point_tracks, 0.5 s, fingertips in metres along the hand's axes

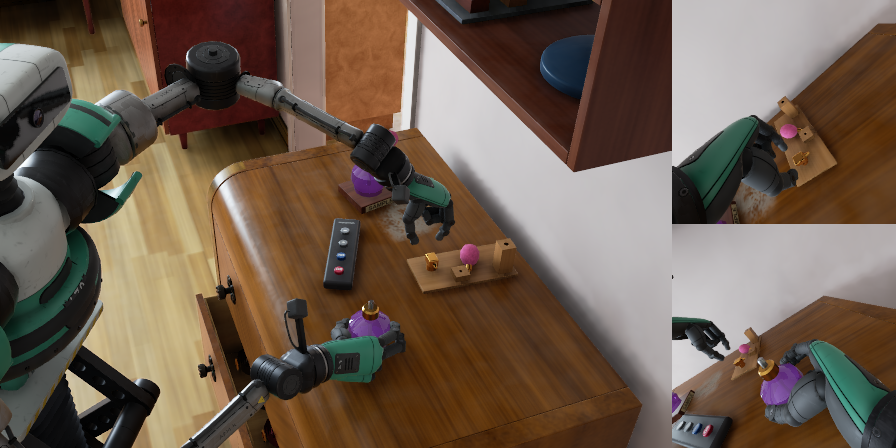R 56 172 1348, 21 -26 94, 98 12 -18, 65, tips 15 7 124, 23 86 125, 7 88 125, -10 43 56, -22 42 51. L 165 22 1463, 0 78 62, -97 14 -18, 18, tips 15 -23 124, 15 -69 125, 6 -43 74, -10 -40 66, -21 -39 59. Base. Camera 1020, 0 -78 -63
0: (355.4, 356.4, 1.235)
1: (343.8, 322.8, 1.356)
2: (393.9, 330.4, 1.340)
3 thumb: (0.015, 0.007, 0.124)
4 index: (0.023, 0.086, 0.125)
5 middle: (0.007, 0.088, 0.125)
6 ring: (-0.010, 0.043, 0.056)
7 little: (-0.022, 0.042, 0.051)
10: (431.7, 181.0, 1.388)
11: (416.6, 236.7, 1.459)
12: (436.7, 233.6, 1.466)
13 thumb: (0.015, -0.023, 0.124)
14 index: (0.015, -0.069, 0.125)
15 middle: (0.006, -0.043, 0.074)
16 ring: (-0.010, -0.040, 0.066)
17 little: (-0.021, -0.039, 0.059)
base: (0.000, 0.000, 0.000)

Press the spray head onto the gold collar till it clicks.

0: (355.4, 356.4, 1.235)
1: (348.1, 323.5, 1.354)
2: (389.5, 329.7, 1.342)
3 thumb: (0.017, 0.041, 0.119)
4 index: (0.021, 0.069, 0.123)
5 middle: (0.007, 0.072, 0.122)
10: (433.9, 185.0, 1.404)
11: (418.4, 240.6, 1.474)
12: (439.1, 236.0, 1.484)
13 thumb: (0.015, -0.023, 0.125)
14 index: (0.015, -0.073, 0.125)
16 ring: (-0.010, -0.040, 0.067)
17 little: (-0.020, -0.039, 0.059)
